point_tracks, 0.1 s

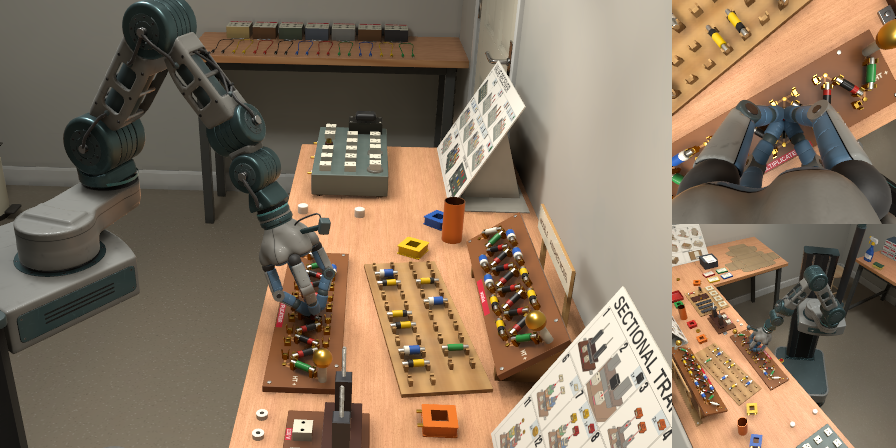R -42 144 1404, 37 91 18, -91 39 -10, 4, tips 0 -11 157, 11 0 157, 0 12 157, -12 0 157. Base. Camera 794, 1 -90 -44
0: (285.6, 242.4, 1.383)
1: (317.5, 300.4, 1.405)
2: (305.2, 305.9, 1.403)
3: (0.000, -0.011, 0.157)
4: (0.011, 0.000, 0.157)
5: (0.000, 0.012, 0.157)
6: (-0.012, 0.000, 0.157)
base: (0.000, 0.000, 0.000)

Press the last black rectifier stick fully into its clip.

0: (286.9, 240.9, 1.380)
1: (321.4, 298.0, 1.403)
2: (304.2, 305.6, 1.399)
3: (0.000, -0.019, 0.157)
4: (0.018, 0.000, 0.157)
5: (0.000, 0.019, 0.157)
6: (-0.019, 0.000, 0.157)
base: (0.000, 0.000, 0.001)
